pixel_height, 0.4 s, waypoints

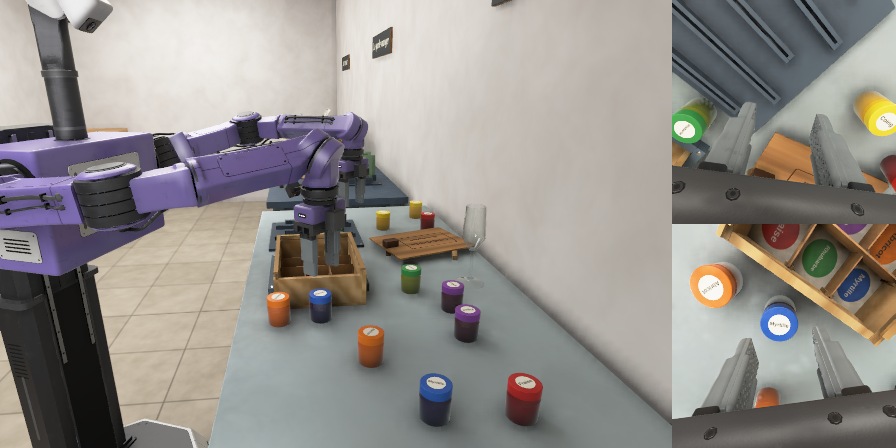R -32 327 781, 0 100 0, 64 0 77, 51. L 44 326 1264, 1 100 0, 76 -1 65, 51. Base. Camera 434, 0 30 95, 100 1 0

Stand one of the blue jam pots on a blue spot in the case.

R323293049500499500500 L351199108
